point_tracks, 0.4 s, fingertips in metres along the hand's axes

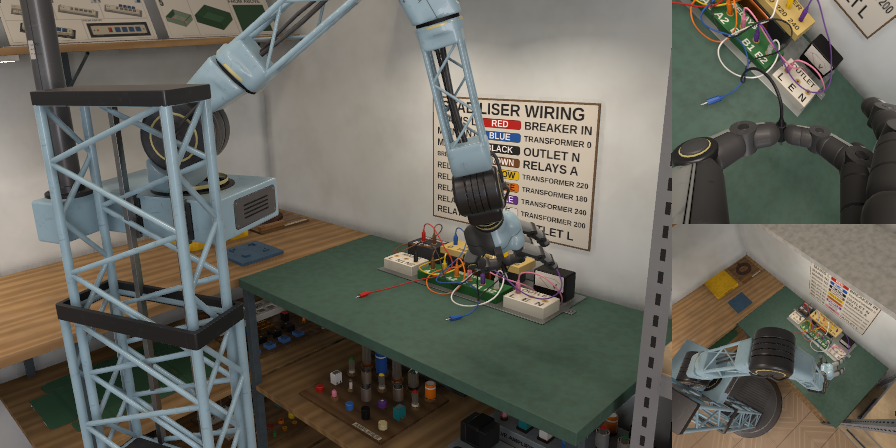R 368 87 1355, 38 53 76, 92 -29 -26, 3, tips 0 -17 159, 30 94 176, 0 10 160, -30 94 176. Camera 1505, -5 -96 -29
0: (493.0, 234.3, 1.264)
1: (497.9, 264.2, 1.358)
2: (508.4, 261.3, 1.352)
3 thumb: (0.000, -0.017, 0.159)
4 index: (0.030, 0.094, 0.176)
5 middle: (0.000, 0.010, 0.160)
6 ring: (-0.030, 0.094, 0.176)

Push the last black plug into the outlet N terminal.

0: (529.8, 253.5, 1.267)
1: (519.6, 266.7, 1.381)
2: (528.9, 265.9, 1.378)
3 thumb: (0.000, 0.000, 0.148)
5 middle: (0.000, -0.014, 0.143)
